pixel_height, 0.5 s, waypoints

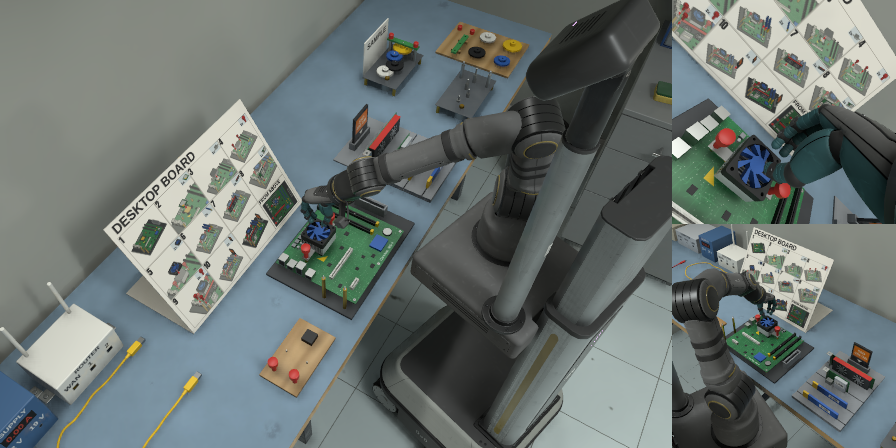R -41 1041 809, 0 100 0, -86 0 52, 16, tips 13 25 104, 20 53 105, 5 53 105. Base. Camera 1157, 0 79 61, 100 0 0

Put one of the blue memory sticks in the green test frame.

R317219117500500500501t500499500i501501500m500501499 B415520500
